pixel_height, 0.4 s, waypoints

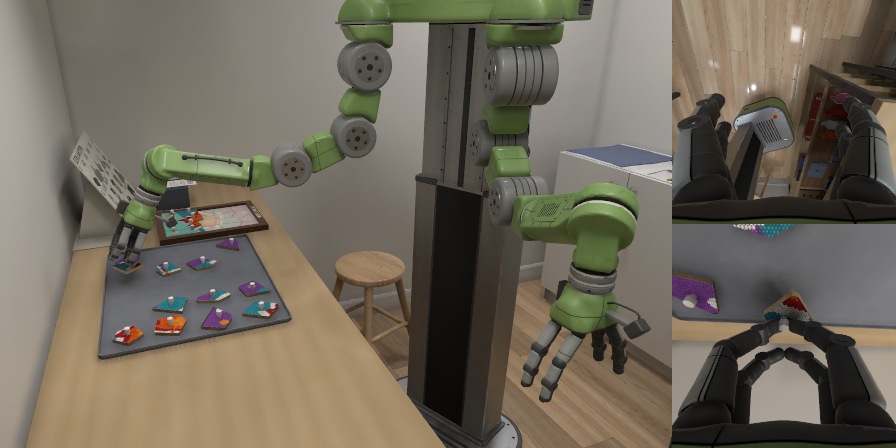R -531 530 1148, -45 86 -22, 44 1 -90, 8, tips 18 -12 147, 18 12 147, -18 7 144, -18 -7 144. L 355 504 654, 0 100 0, -91 0 -41, 126, tips 18 74 147, 18 -74 147, -18 -74 147, -18 74 147. Base. Camera 601, 0 37 93, 100 1 0

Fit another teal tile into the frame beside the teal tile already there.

R137235089500546500492t500504499i500493497m500499500r500501499 L573371097 B500500500
